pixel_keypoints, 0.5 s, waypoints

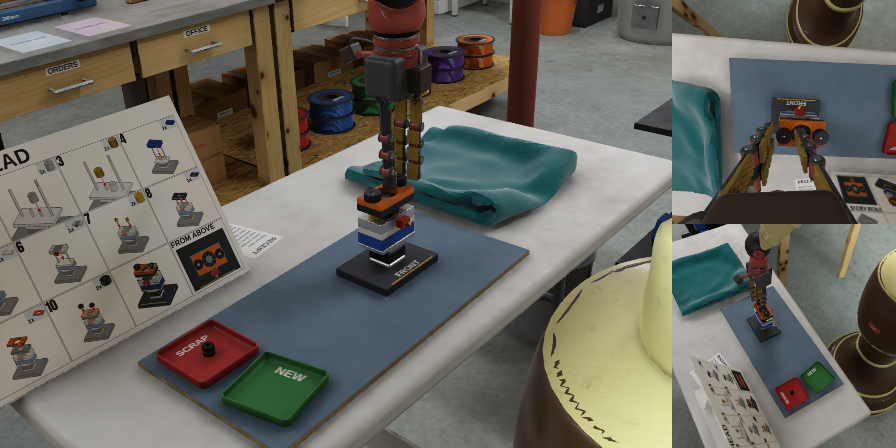R 92 -80 1127, 5 88 47, -60 41 -69, 33. Camera 631, -6 -88 -47

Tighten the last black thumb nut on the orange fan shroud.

R561302499552409502571428497
